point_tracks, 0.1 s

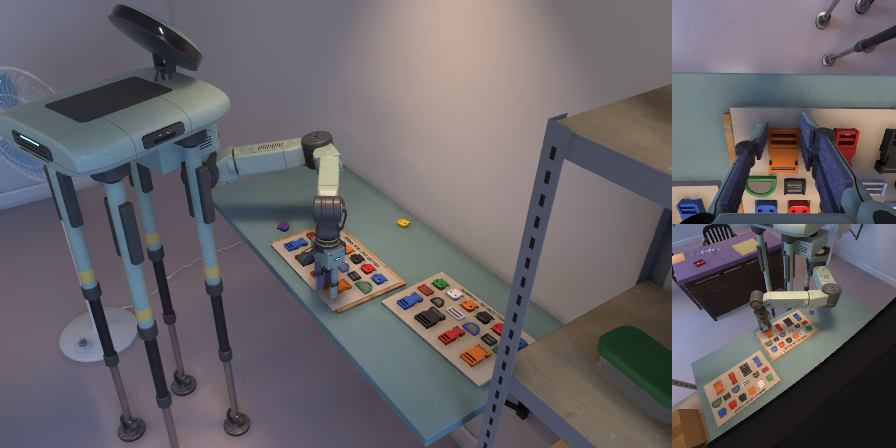R -21 168 1573, 0 83 56, -54 -47 70, 39. Base. Camera 1042, 0 -83 -55
0: (326.8, 249.8, 1.507)
1: (333.1, 292.0, 1.553)
2: (321.3, 280.1, 1.594)
base: (0.000, 0.000, 0.000)

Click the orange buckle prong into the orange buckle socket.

0: (328.3, 249.6, 1.509)
1: (330.8, 287.8, 1.569)
2: (326.6, 283.6, 1.583)
